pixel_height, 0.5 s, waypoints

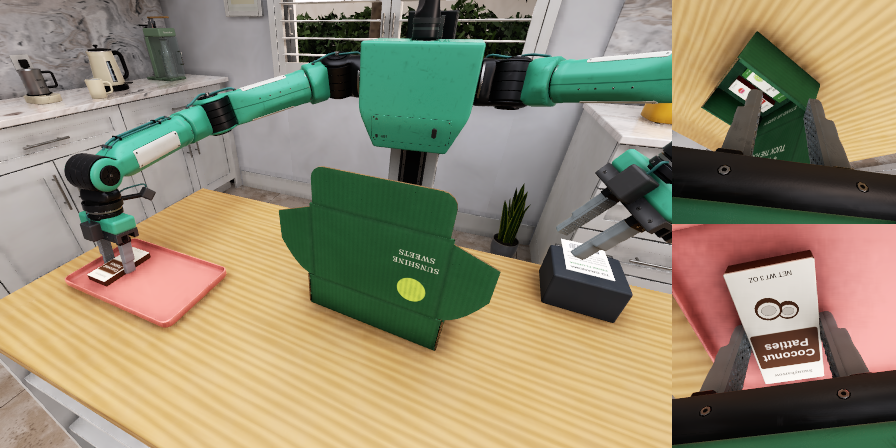R -487 452 553, -5 99 -13, 91 0 -40, 55. L 345 261 374, -44 87 23, -2 25 -97, 35. Base. Camera 471, 0 53 85, 100 0 0

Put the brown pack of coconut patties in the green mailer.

R109243072500500500498 L575237210 B500500500
